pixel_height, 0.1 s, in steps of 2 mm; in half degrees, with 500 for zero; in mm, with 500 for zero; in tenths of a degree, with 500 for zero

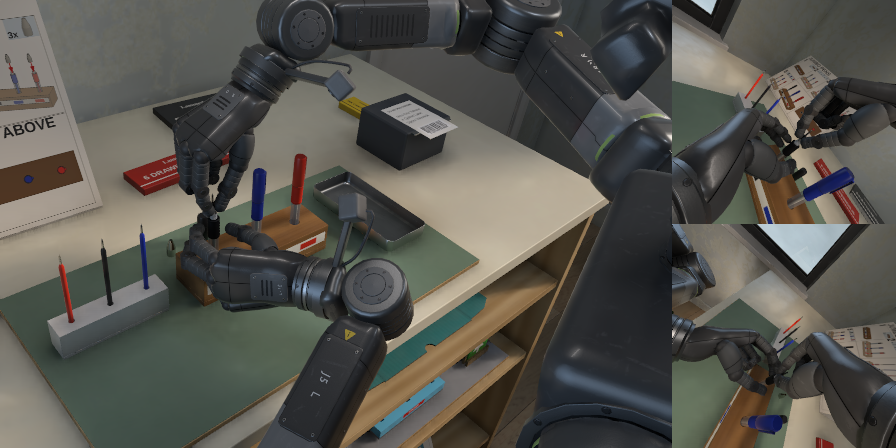R -90 444 609, -4 100 -4, -72 -6 -69, 0, tips 15 40 124, 16 56 125, 6 44 70, -10 41 61, -21 40 56. L -86 485 604, -48 21 85, 87 0 49, 25, tips 14 -27 125, 23 -66 125, 6 -67 125, -10 -40 66, -21 -39 60. Base. Camera 1376, 7 60 80, 99 -12 0

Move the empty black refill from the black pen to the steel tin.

R214201467t501505498i501494498m500500498r500501498l500500499 L216233445500500500499t500500500i500501500m500500500r500500500l500500500 B500500500
